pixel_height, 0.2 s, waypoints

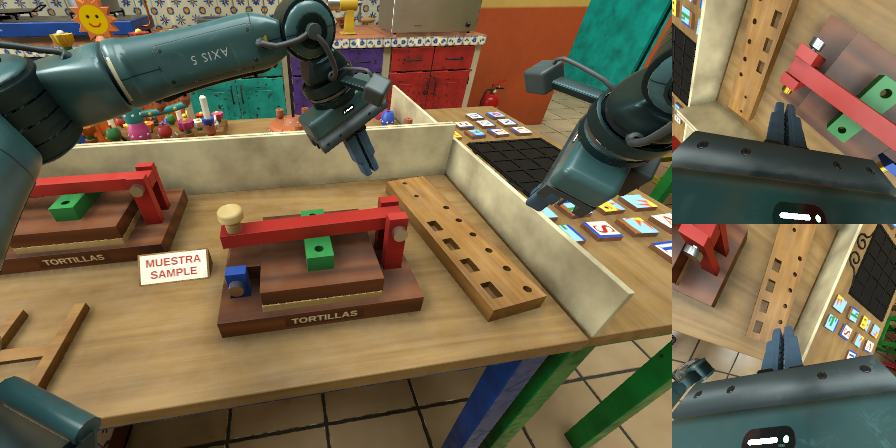R 258 217 336, 5 86 51, 60 -44 67, 4. L 50 232 452, 42 90 13, -79 43 -44, 3. Base. Head 20 38. Camera 425, 0 61 79, 100 0 0

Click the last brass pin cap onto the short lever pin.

R577185225498482484540 L361155215514474505540 B500500500 E500500
